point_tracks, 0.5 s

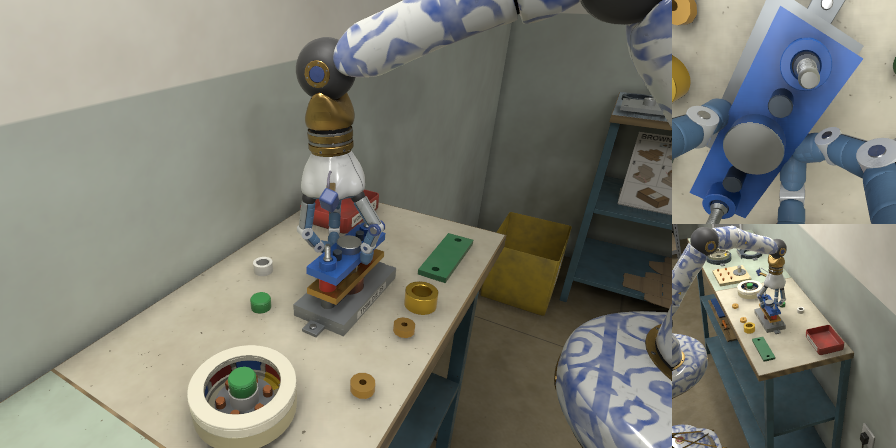R 2 35 676, 6 89 44, -84 -19 50, 31, tips 0 -46 146, 5 11 140, -6 11 140. Base. Camera 431, 0 -88 -47
0: (331.7, 169.6, 0.623)
1: (351.6, 250.7, 0.664)
2: (322.2, 243.1, 0.689)
3: (0.000, -0.046, 0.146)
4: (0.005, 0.011, 0.140)
5: (-0.006, 0.011, 0.140)
base: (0.000, 0.000, 0.000)

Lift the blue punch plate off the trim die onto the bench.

0: (331.5, 167.4, 0.622)
1: (346.8, 247.7, 0.666)
2: (326.0, 242.2, 0.684)
3: (0.000, -0.002, 0.128)
4: (-0.011, -0.015, 0.122)
5: (0.011, -0.014, 0.122)
